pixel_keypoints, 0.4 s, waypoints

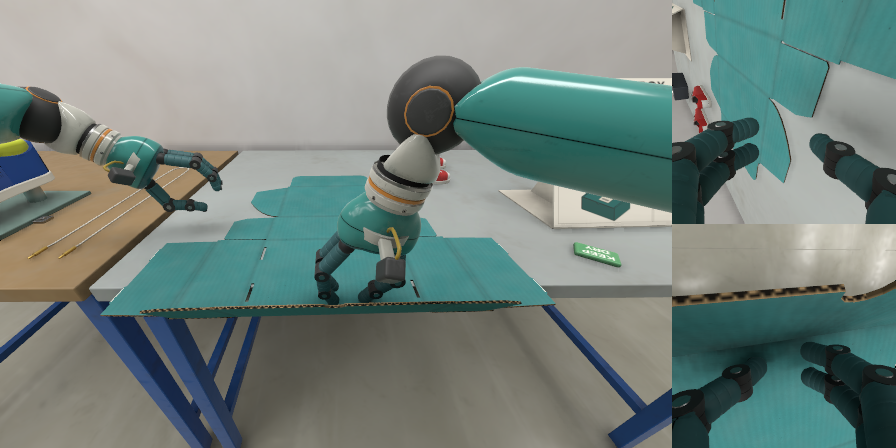R 19 91 335, -25 79 56, -97 -20 -16, 26, tips 0 -22 146, 12 21 147, -12 21 147. L -250 -58 483, 72 40 56, -62 73 28, 40, tips 0 29 145, 12 -28 146, -12 -28 146. Base. Head 0 32. Camera 1059, 0 -85 -52

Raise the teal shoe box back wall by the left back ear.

R545503521530607523495600518t500500500i500501500m500501500 L295422496364481507377441493t500500501i500500500m500500500 B500500500
